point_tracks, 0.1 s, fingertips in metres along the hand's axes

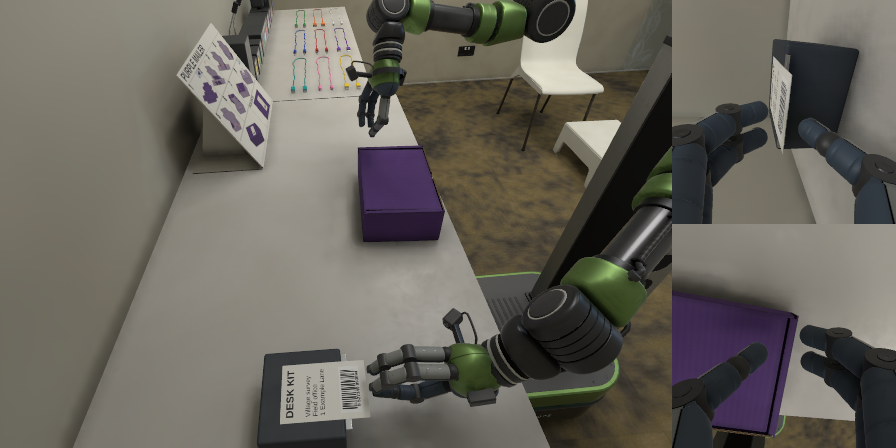R 79 -230 861, -20 72 66, -27 -69 67, 25, tips 0 -21 146, 12 21 146, -12 20 147. L 62 212 488, -98 19 10, 21 71 68, 23, tips 0 20 146, 12 -21 146, -12 -20 146. Base. Camera 571, -3 -73 -68
0: (384.1, 73.5, 0.781)
1: (372.3, 129.4, 0.846)
2: (365.9, 119.5, 0.876)
3 thumb: (0.000, -0.021, 0.146)
4 index: (0.012, 0.021, 0.146)
5 middle: (-0.012, 0.020, 0.147)
10: (473.4, 368.6, 0.477)
11: (383.7, 389.3, 0.503)
12: (379.6, 375.8, 0.474)
13 thumb: (0.000, 0.020, 0.146)
14 index: (0.012, -0.021, 0.146)
15 middle: (-0.012, -0.020, 0.146)
base: (0.000, 0.000, 0.000)

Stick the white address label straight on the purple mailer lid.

0: (384.0, 73.6, 0.781)
1: (372.3, 129.4, 0.846)
2: (365.9, 119.6, 0.876)
3 thumb: (0.000, -0.022, 0.146)
4 index: (0.012, 0.021, 0.147)
10: (458.2, 370.5, 0.478)
11: (369.0, 389.8, 0.501)
12: (365.0, 379.1, 0.478)
13 thumb: (0.000, 0.015, 0.146)
14 index: (0.012, -0.017, 0.146)
15 middle: (-0.012, -0.015, 0.146)
